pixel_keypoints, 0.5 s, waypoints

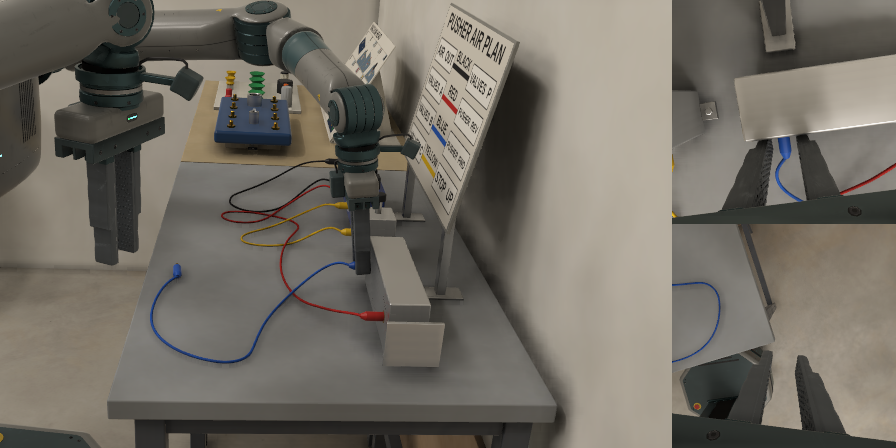R -244 25 883, -7 92 38, -35 33 -87, 28. L 42 62 1306, 5 92 40, 9 39 -92, 28. Base. Camera 604, 7 -92 -38

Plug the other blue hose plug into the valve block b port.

R277377500293520500268542500 L507428491513539491508522491 B500500500
